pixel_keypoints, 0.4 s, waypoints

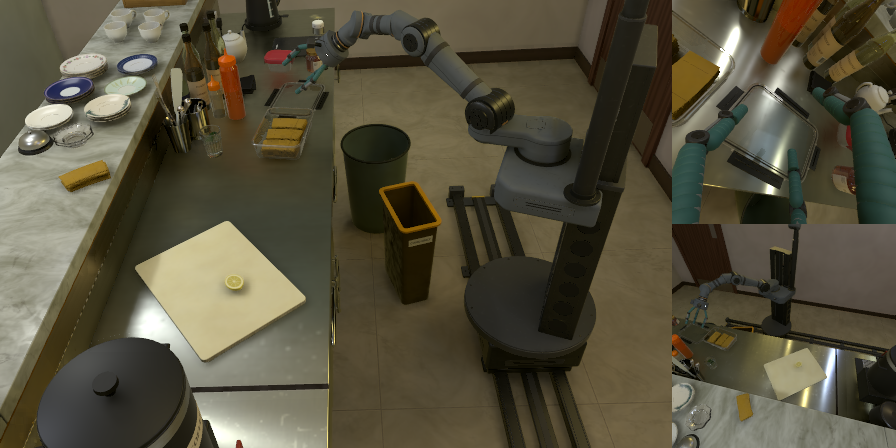R -132 -493 1975, -70 40 59, -64 -71 -28, 110. Base. Camera 1807, -5 -75 -66

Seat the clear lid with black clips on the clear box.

R483264532472313534445270525 B500501500
